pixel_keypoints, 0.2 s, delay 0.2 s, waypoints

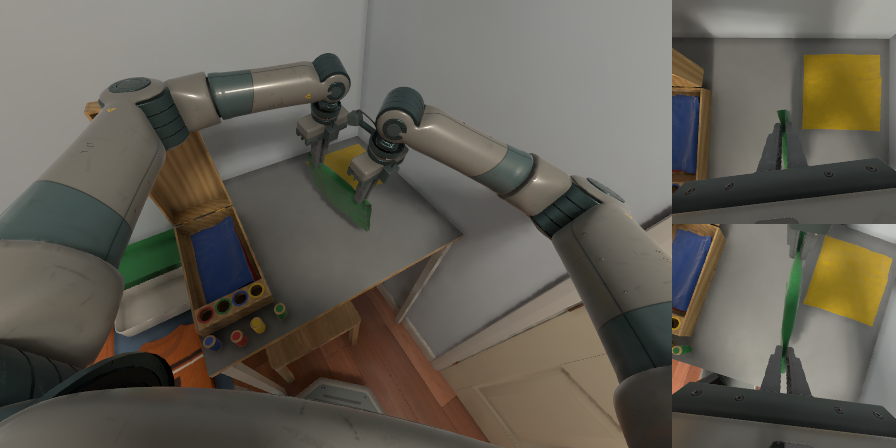R 66 -71 660, -17 44 88, 77 -50 39, 9. L -55 -187 749, -16 43 89, 77 -50 39, 9. Base. Head 10 52. Camera 676, 0 -61 -79

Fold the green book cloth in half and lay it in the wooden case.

R538414498521461501527455497 L485359499483403497478407501 B509498610 E499500
